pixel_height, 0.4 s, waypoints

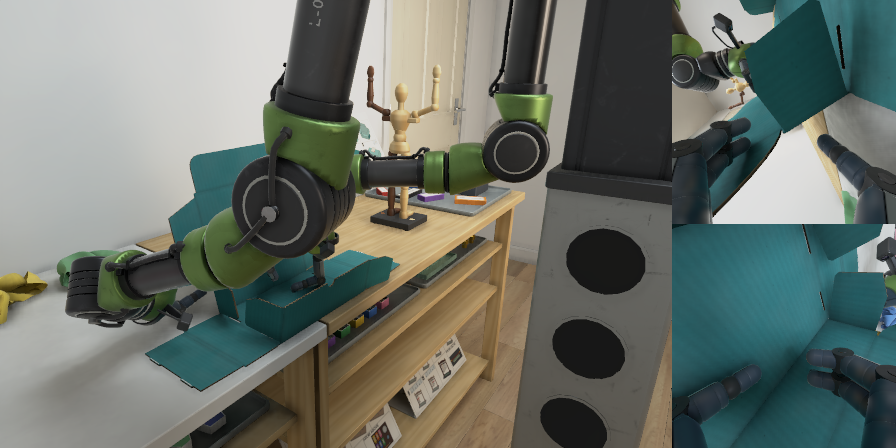R -114 412 831, -61 74 -27, -67 -67 -32, 42, tips 0 -30 129, 12 29 131, -12 29 131. L -242 360 769, 51 6 86, -41 90 18, 71, tips 0 45 144, 12 -43 145, -12 -43 145. Base. Camera 436, 0 32 95, 100 1 0

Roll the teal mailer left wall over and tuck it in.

R281288014498500502517t500480505i500500500m500500500 L218273079500499500499t500500500i500500500m500500500 B500500500
